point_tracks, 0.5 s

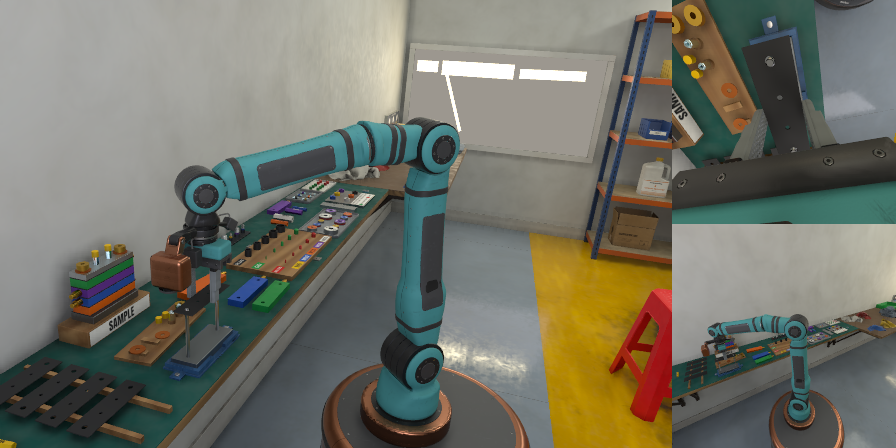R -277 145 1079, -6 94 33, 95 15 -27, 43. Base. Camera 1442, 6 -94 -32
0: (200.5, 238.8, 1.040)
1: (188.6, 289.9, 1.088)
2: (215.5, 295.6, 1.071)
base: (0.000, 0.000, 0.000)

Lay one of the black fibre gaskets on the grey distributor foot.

0: (200.5, 244.6, 1.045)
1: (189.6, 295.4, 1.091)
2: (214.2, 300.8, 1.076)
